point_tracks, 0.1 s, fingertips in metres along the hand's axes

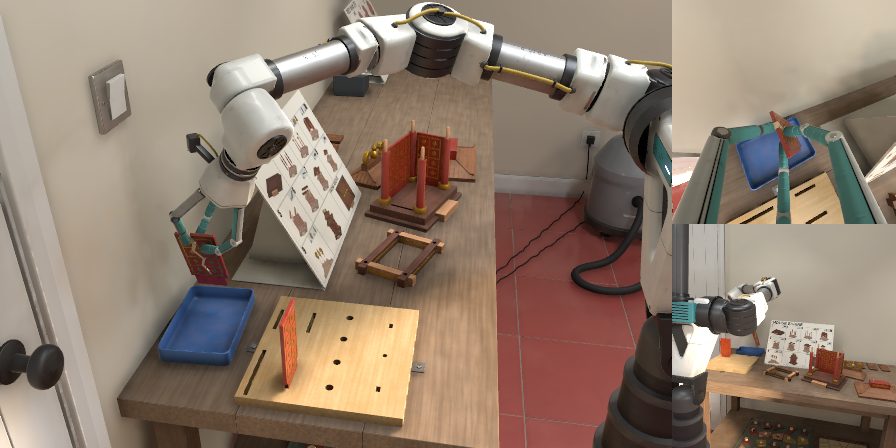R -233 25 1116, -44 54 72, 84 -5 55, 15, tips 0 -18 201, 4 3 199, -17 9 200. Base. Camera 724, -2 -87 -49
0: (218.9, 197.4, 1.030)
1: (186.9, 238.5, 1.106)
2: (206.4, 237.2, 1.125)
3 thumb: (0.000, -0.018, 0.201)
4 index: (0.004, 0.003, 0.199)
5 middle: (-0.017, 0.009, 0.200)
base: (0.000, 0.000, 0.000)

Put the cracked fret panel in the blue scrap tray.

0: (217.5, 202.5, 1.035)
1: (184.5, 242.8, 1.111)
2: (204.4, 241.3, 1.131)
3 thumb: (0.000, -0.014, 0.200)
4 index: (-0.011, -0.006, 0.192)
5 middle: (-0.011, 0.011, 0.198)
